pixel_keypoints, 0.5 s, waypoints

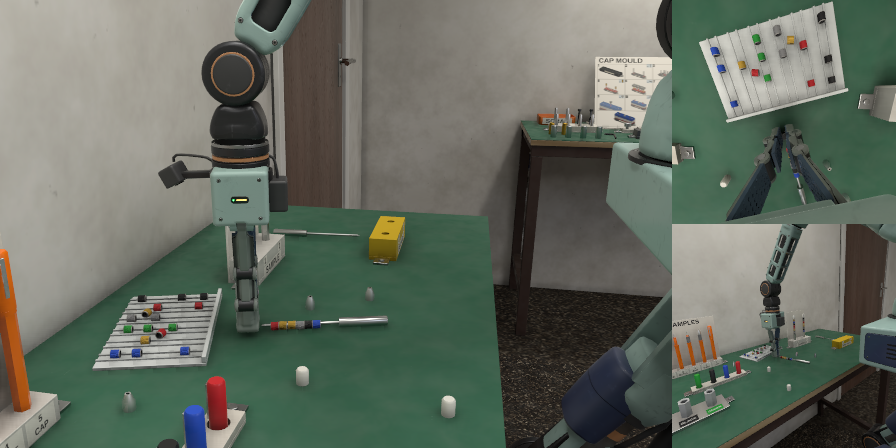R -106 106 741, 0 96 29, -9 -29 95, 8. Base. Camera 340, 0 -96 -29

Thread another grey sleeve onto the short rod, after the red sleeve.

R429488504433637509433626499 B500500500
